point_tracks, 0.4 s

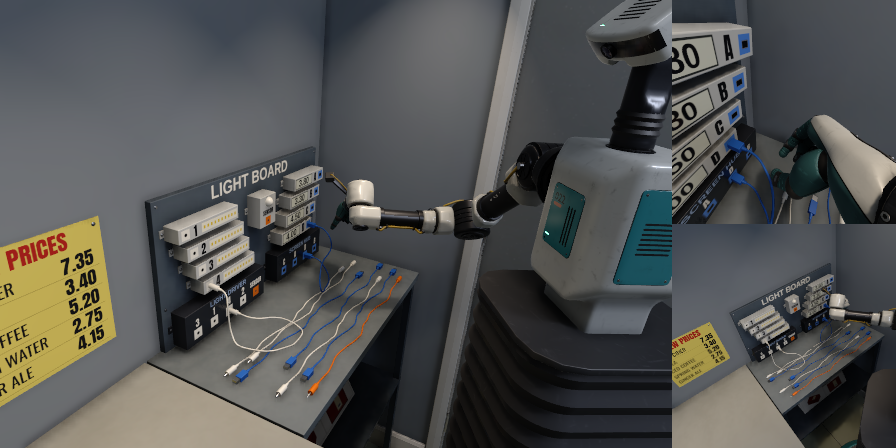R -1 -1 1399, -49 67 55, 38 -41 83, 8, tips 15 30 124, 16 64 125, 6 43 73, -10 40 65, -21 39 59. Base. Camera 701, 6 -92 -38
0: (354.1, 196.0, 1.333)
1: (333.0, 224.5, 1.387)
2: (336.4, 220.9, 1.411)
3: (0.015, 0.030, 0.124)
4: (0.016, 0.064, 0.125)
5: (0.006, 0.043, 0.073)
6: (-0.010, 0.040, 0.065)
7: (-0.021, 0.039, 0.059)
base: (0.000, 0.000, 0.000)

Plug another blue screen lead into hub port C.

0: (367.3, 203.7, 1.289)
1: (356.7, 237.1, 1.352)
2: (357.4, 230.4, 1.377)
3: (0.015, 0.027, 0.124)
4: (0.016, 0.067, 0.125)
5: (0.006, 0.043, 0.075)
6: (-0.011, 0.040, 0.066)
7: (-0.021, 0.039, 0.060)
base: (0.000, 0.000, 0.001)
